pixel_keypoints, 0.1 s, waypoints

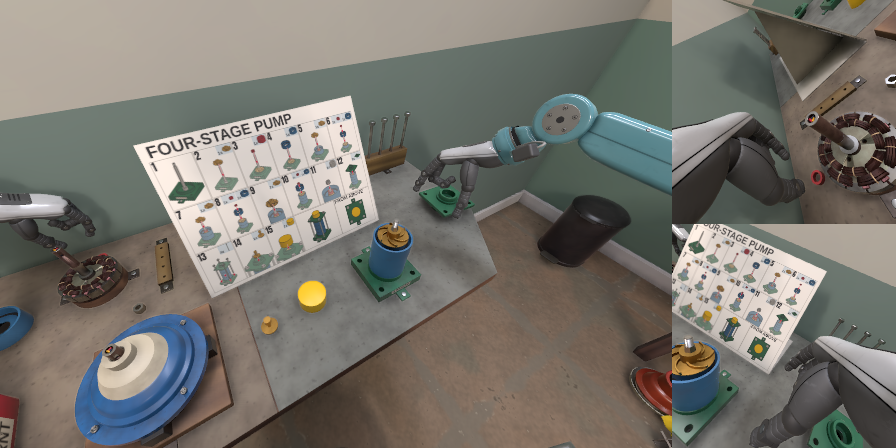R 209 -53 527, -28 80 53, -59 -58 56, 60, tips 16 -4 125, 15 98 126, 6 44 74. L -538 28 524, -9 60 79, -72 51 -47, 19, tips 15 -23 125, 15 -70 125, 6 -44 74. Base. Camera 482, 0 -70 -72

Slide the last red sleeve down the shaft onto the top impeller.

R631377502613475505585448498t500500500i500500500m500499500 L206472547241533544260521537t500500500i500500500m499500500 B500500500
